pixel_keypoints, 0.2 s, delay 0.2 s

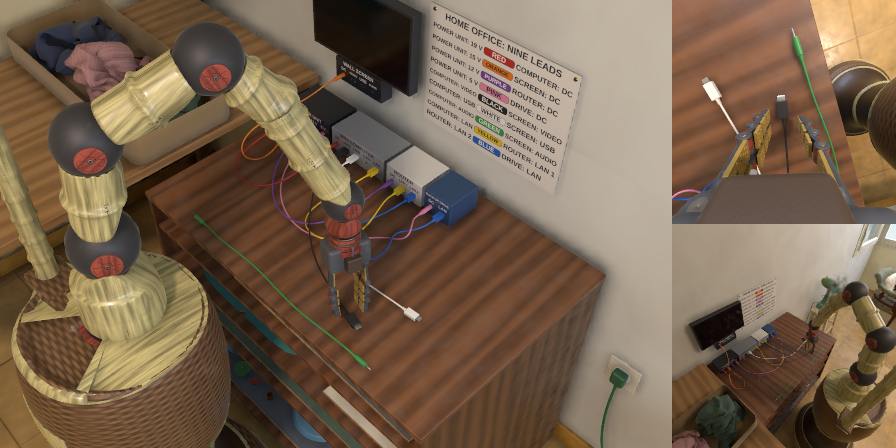R 26 165 1687, 5 76 65, -91 30 -28, 44. Base. Camera 2063, -2 -70 -71

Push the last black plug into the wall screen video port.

R508555502522610501501623503 B500500500
